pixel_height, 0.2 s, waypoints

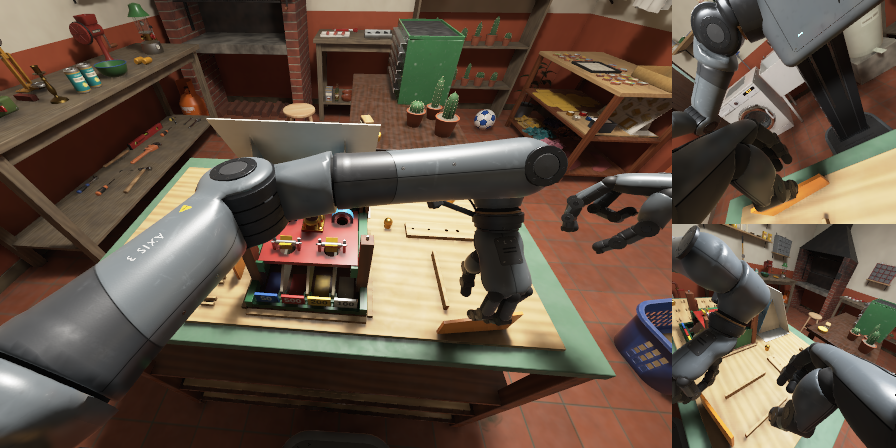R 395 298 268, -34 93 -15, -39 0 92, 30, tips 17 23 123, 26 70 124, 6 70 124, -13 40 67. L 233 404 209, 1 100 1, -14 -1 99, 22, tips 17 -27 123, 25 -66 125, 6 -66 125, -13 -40 66. Base. Head 3 46. Camera 541, 0 72 70, 100 0 0

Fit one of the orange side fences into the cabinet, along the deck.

R623243242498495504500t500500500i500500500m500500500r500500500 L480310108500508500501t500500500i500500500m500500500r500500500 B500500500 E500500
